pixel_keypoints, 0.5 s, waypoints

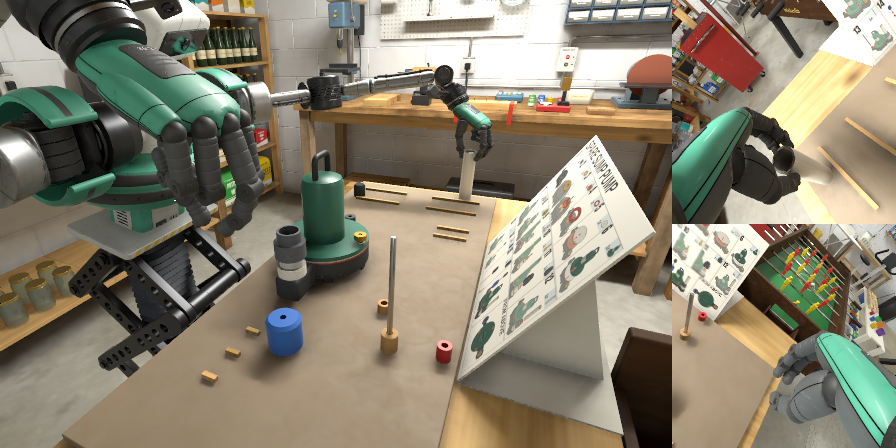R -101 -9 321, 3 90 43, 94 12 -32, 16, tips 15 32 124, 24 63 125, 6 62 125, -10 40 66, -22 39 59. L 367 -189 1041, 3 90 44, -77 -26 59, 25, tips 15 -26 124, 24 -67 125, 6 -65 125, -10 -40 60, -21 -40 55. Base. Camera 1254, -3 -90 -43

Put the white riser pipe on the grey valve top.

R352251499361478501400487497t500500500i500500500m500500500r500500500l501500499 L636300456624371454637372461t502481495i498511497m500508497r500499496l500498496 B500500500
